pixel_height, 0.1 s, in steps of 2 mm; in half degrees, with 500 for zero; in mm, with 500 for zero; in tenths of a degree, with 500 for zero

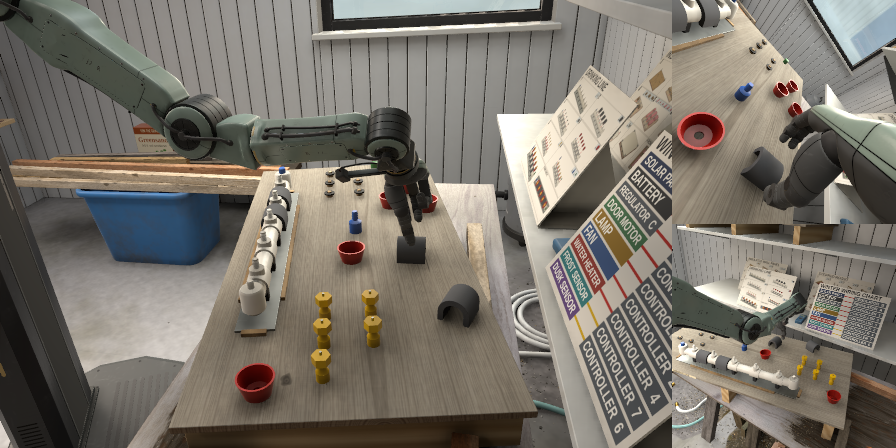R 121 469 929, 21 98 -3, 18 -1 98, 75, tips 19 9 149, 31 103 150, 8 103 150, -13 48 80. Base. Camera 1264, -3 44 90, 100 7 0

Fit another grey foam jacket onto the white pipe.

R410224397500500499499t500500500i500499500m500500500r500500499 B500500500
